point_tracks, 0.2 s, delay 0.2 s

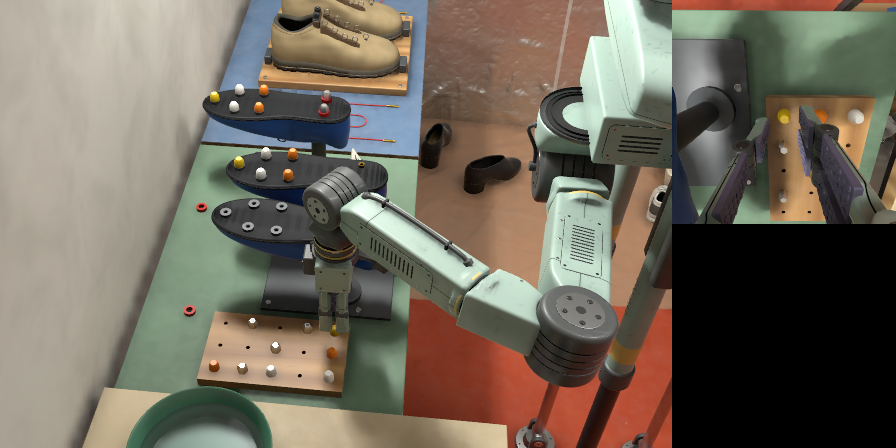R -1 140 1346, 0 72 70, -11 69 -71, 30. Base. Camera 1869, 0 -71 -70
0: (334.5, 259.5, 1.263)
1: (336.1, 299.4, 1.364)
2: (332.8, 323.7, 1.329)
base: (0.000, 0.000, 0.000)

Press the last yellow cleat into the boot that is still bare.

0: (334.7, 263.2, 1.269)
1: (336.1, 302.7, 1.370)
2: (332.8, 327.0, 1.335)
